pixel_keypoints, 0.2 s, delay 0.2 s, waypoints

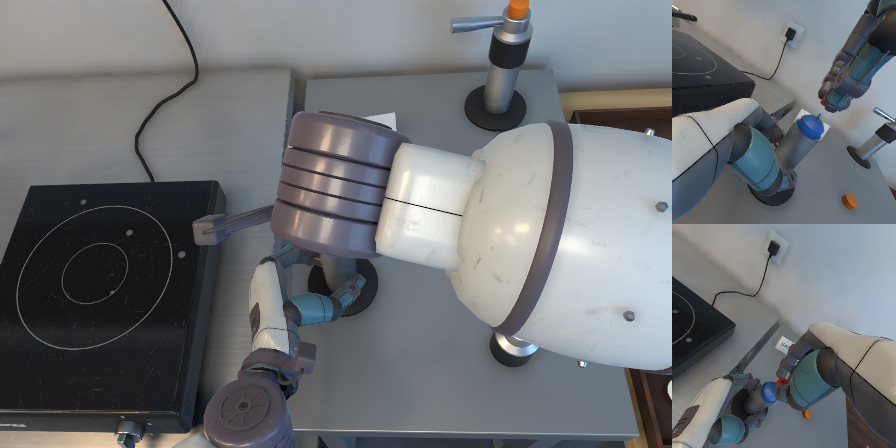R -8 -11 608, 9 50 86, -9 -86 51, 7, tips 22 43 153, 30 73 155, 6 67 154. L 1 59 722, 69 -27 67, 66 62 -43, 37, tips 22 -28 153, 30 -85 155, 7 -86 155. Camera 703, -9 -50 -86

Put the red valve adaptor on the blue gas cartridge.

R482395511495503512494480506t502509497i500492497m500499499 L430614500510580505490549496t504470492i500519495m500511496
